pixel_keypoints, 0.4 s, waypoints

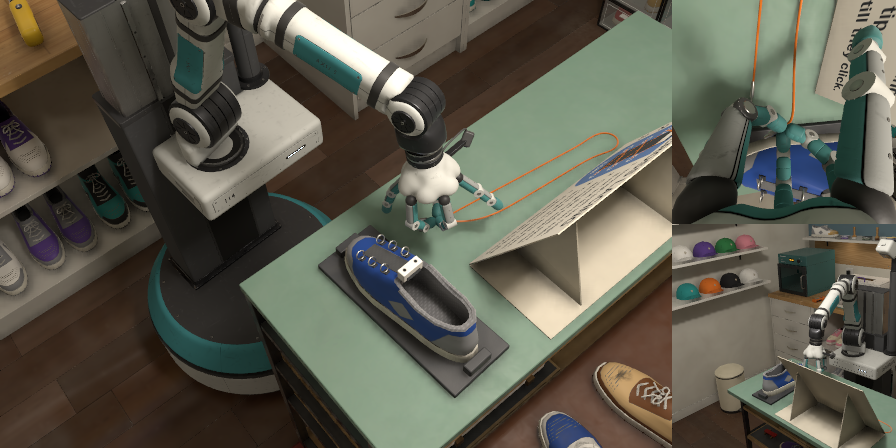R 176 -6 1262, 22 68 70, -20 74 -65, 3, tips 0 -9 133, 102 -33 139, 6 7 134, -7 9 134, -94 -30 142. Base. Camera 1114, -8 -58 -81

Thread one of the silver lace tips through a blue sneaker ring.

R553413474580494456573504462t500504497i500500500m497497497r504496496l500500500 B500500500
